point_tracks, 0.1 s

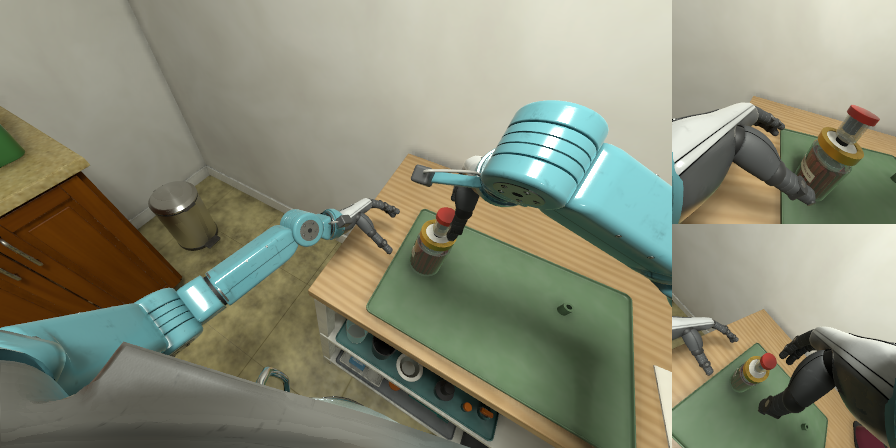R 197 -17 446, 0 61 79, 40 -72 56, 68, tips 15 5 125, 24 88 126, 7 88 125. L 128 12 647, 84 47 26, -25 77 -59, 96, tips 15 10 124, 21 -103 125, 4 -103 126. Base. Camera 641, 0 -61 -79
0: (489.9, 152.1, 0.351)
1: (452.1, 232.9, 0.421)
2: (460.8, 194.3, 0.471)
3: (0.015, 0.005, 0.125)
4: (0.024, 0.088, 0.126)
5: (0.007, 0.088, 0.125)
10: (347.2, 203.0, 0.616)
11: (386.3, 248.5, 0.613)
12: (392.6, 209.9, 0.682)
13: (0.015, 0.010, 0.124)
14: (0.021, -0.103, 0.125)
15: (0.004, -0.103, 0.126)
base: (0.000, 0.000, 0.000)

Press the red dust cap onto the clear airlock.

done
